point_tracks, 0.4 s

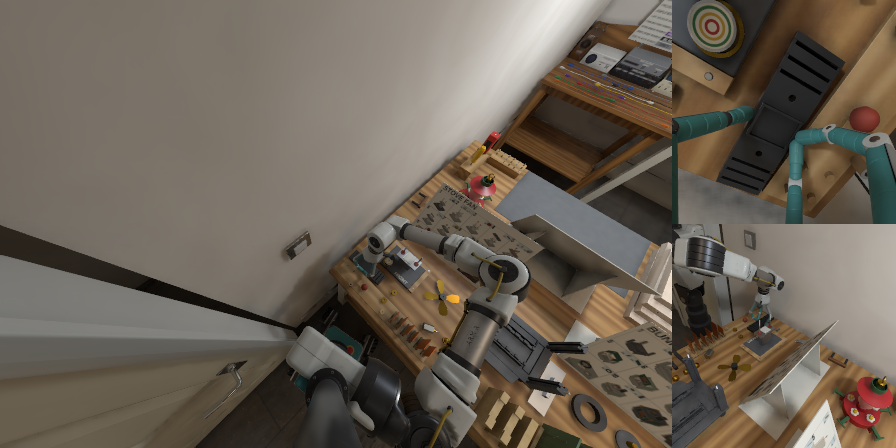R 135 202 1029, -8 54 84, -70 57 -43, 40, tips 0 -42 198, 5 18 194, -4 18 194. Base. Camera 1024, 0 -47 -88
0: (370.0, 256.1, 0.928)
1: (368.6, 262.8, 1.042)
2: (360.2, 271.3, 1.016)
3: (0.000, -0.042, 0.198)
4: (0.005, 0.018, 0.194)
5: (-0.004, 0.018, 0.194)
base: (0.000, 0.000, 0.000)

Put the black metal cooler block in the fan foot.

0: (371.8, 253.0, 0.896)
1: (369.2, 261.3, 1.007)
2: (362.7, 267.9, 0.987)
3: (0.000, -0.002, 0.188)
4: (-0.013, -0.008, 0.183)
5: (0.013, -0.007, 0.182)
